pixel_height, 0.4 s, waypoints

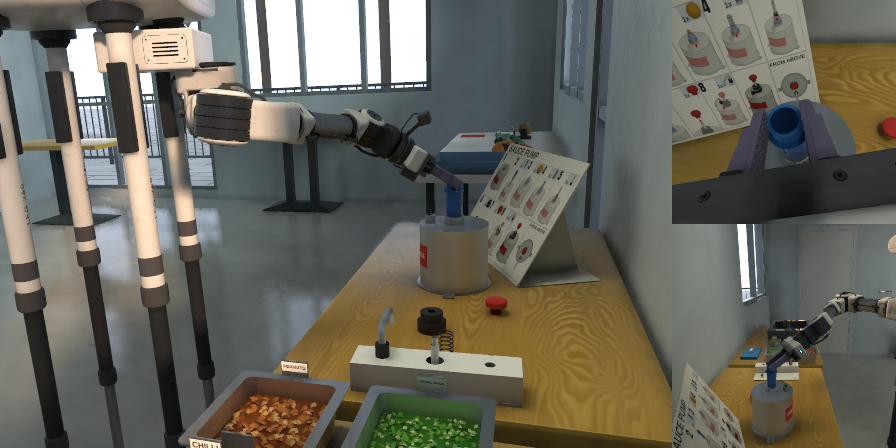R 244 232 1247, 83 55 6, 6 2 -100, 30. Base. Camera 467, -1 25 97, 100 5 0

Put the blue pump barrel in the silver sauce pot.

R452183228500500500494 B500500500
